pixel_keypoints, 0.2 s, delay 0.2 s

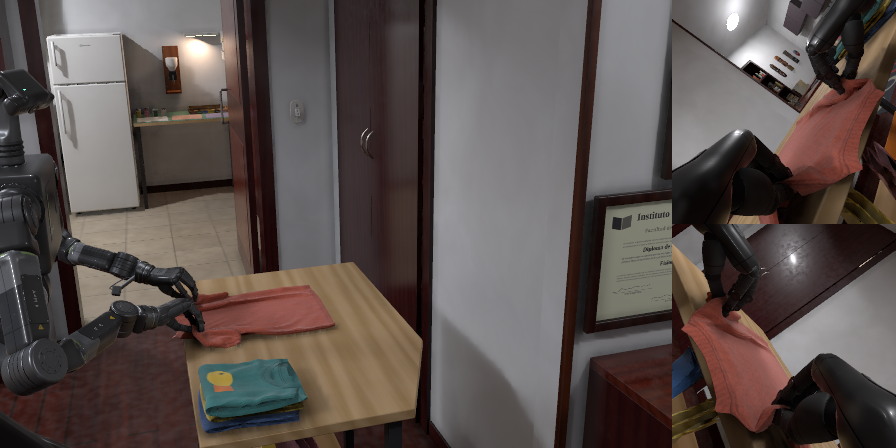R -373 276 1862, 59 64 49, 42 -76 49, 0, tips 15 41 124, 21 52 126, 4 48 126, -12 46 122, -28 48 109. L -423 224 2036, 65 71 25, -70 45 56, 0, tips 12 -44 124, 21 -52 126, 2 -52 126, -13 -47 122, -28 -49 109. Base. Camera 834, -3 -95 -30

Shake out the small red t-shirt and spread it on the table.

R325621486355665488359656488t505538477i498476488m500487493r500500500l500500500 L323568512350613510354608510t509461476i497525488m503513493r500500500l500499500 B500500500
